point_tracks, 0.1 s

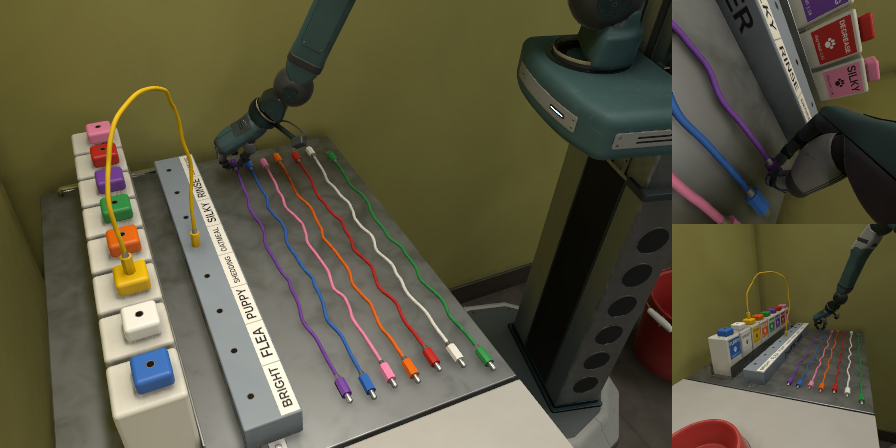R -215 -128 1245, -17 44 88, -93 23 -29, 3, tips 15 34 125, 16 59 126, 7 44 67. Base. Camera 726, 1 -77 -64
0: (234.7, 129.6, 1.140)
1: (238.8, 161.3, 1.249)
2: (228.2, 163.5, 1.242)
3: (0.015, 0.034, 0.125)
4: (0.016, 0.059, 0.126)
5: (0.007, 0.044, 0.067)
base: (0.000, 0.000, 0.000)

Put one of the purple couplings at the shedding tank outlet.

0: (234.4, 129.6, 1.140)
1: (237.9, 161.4, 1.249)
2: (228.7, 163.3, 1.243)
3: (0.015, 0.040, 0.123)
4: (0.017, 0.052, 0.124)
5: (0.007, 0.044, 0.068)
